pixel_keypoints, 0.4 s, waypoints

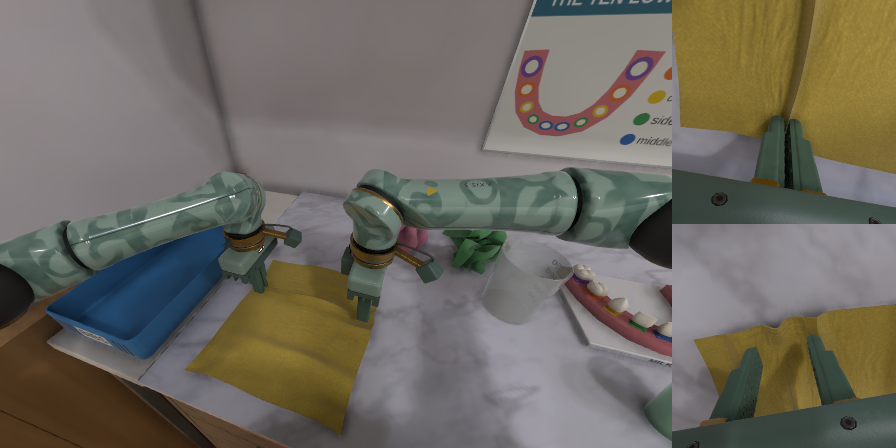R 55 143 444, 0 80 60, -31 57 -77, 40. L -157 127 512, 0 80 59, -30 57 -77, 3. Base. Head 2 36. Camera 418, 0 -81 -59

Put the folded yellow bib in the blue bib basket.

R534555508532604511525649502 L412525503420598498428582507 B500500500
